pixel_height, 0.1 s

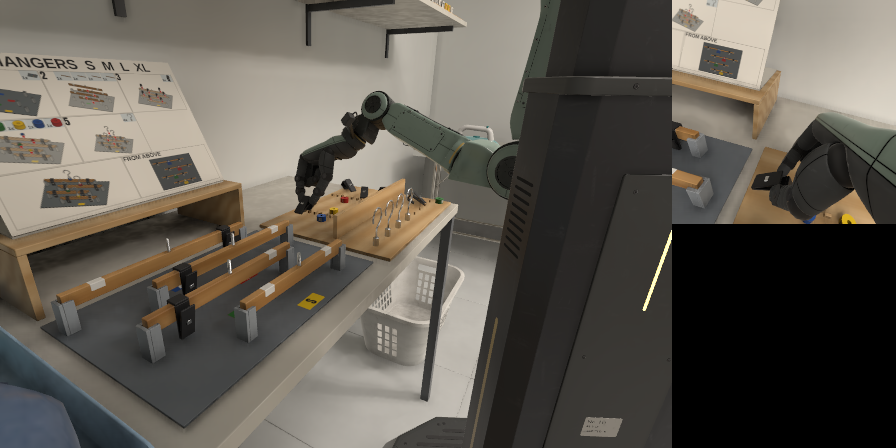R -63 258 866, -25 91 -33, -80 0 60, 5, tips 19 40 148, 21 74 150, 8 54 76, -13 51 67. Base. Camera 346, 1 36 93, 100 -2 0

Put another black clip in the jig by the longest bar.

R304188110500499501495t502514496i501488497m500500500r500500500 B500500500
